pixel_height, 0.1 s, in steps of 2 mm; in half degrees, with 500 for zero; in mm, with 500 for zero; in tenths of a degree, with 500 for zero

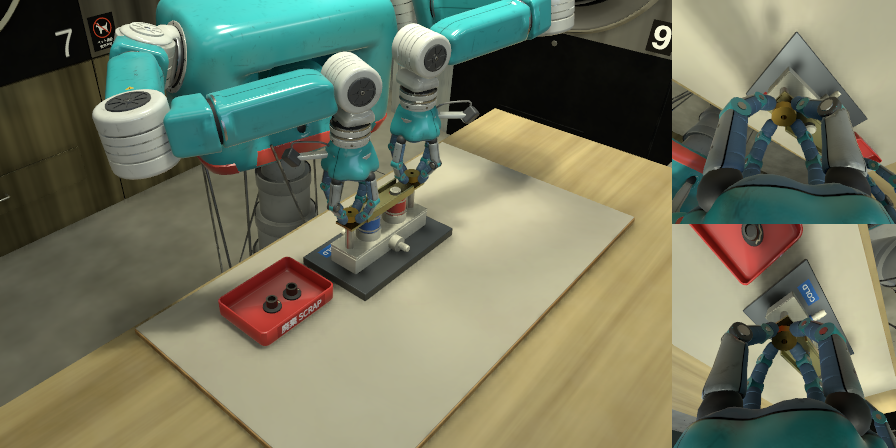R 18 563 818, 0 100 0, 56 0 83, 22, tips 0 -17 123, 18 0 123, 0 18 124, -18 0 124. L 128 562 935, 1 100 0, 71 0 -70, 27, tips 0 20 124, 21 0 124, 0 -20 124, -21 0 124. Base. Camera 1477, 0 58 81, 100 1 0

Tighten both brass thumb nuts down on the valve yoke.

R348210458500503499503t500498500i502500500m500502500r498500500 L411171457499498501489t500494499i494500499m500507499r507500499 B500500500
